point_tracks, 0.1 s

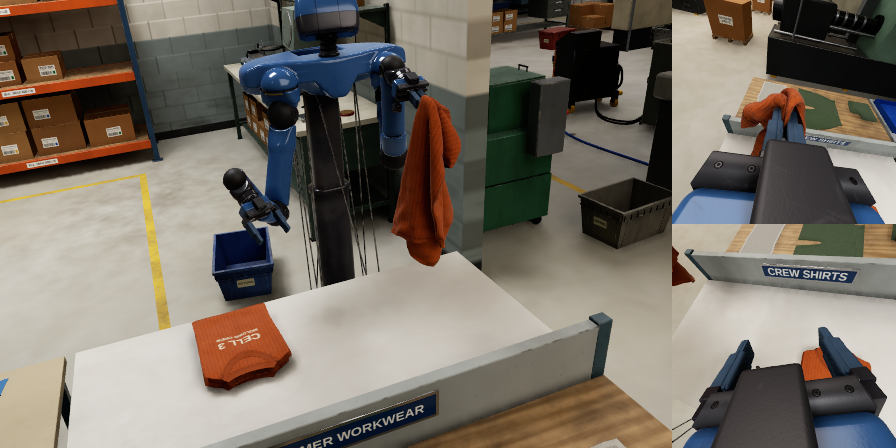R -195 30 1731, 58 77 -26, -74 36 -57, 94. L 251 -331 1575, 36 68 -64, -93 23 -28, 9. Base. Camera 2022, -8 -89 -45
0: (251.3, 203.2, 1.762)
1: (286.6, 226.2, 1.763)
2: (257.0, 239.7, 1.698)
10: (405.5, 83.8, 1.652)
11: (419.6, 106.7, 1.571)
12: (428.6, 105.0, 1.579)
base: (0.000, 0.000, 0.000)

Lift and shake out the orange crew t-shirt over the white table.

0: (251.2, 203.2, 1.762)
1: (286.5, 226.2, 1.763)
2: (257.0, 239.6, 1.698)
10: (405.4, 83.8, 1.653)
11: (420.2, 106.4, 1.572)
12: (428.0, 104.9, 1.579)
